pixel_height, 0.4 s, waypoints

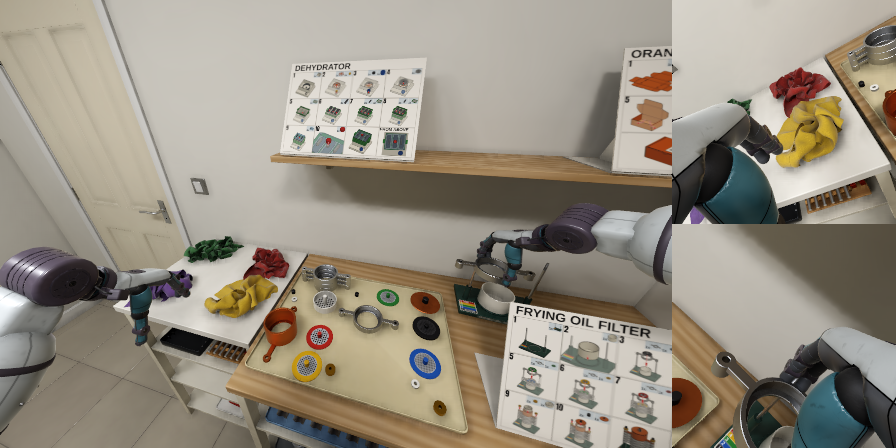R 490 439 547, 0 100 9, 2 -9 100, 95, tips 21 2 153, 34 118 155, 9 118 154. L -443 471 404, 0 100 0, -7 0 -100, 119, tips 21 14 152, 30 -130 154, 6 -130 154. Base. Camera 683, 0 47 88, 100 0 0

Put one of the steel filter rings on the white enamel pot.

R523251279501501499486t501528499i499486501m500487499 L163312212500500500500 B500500500
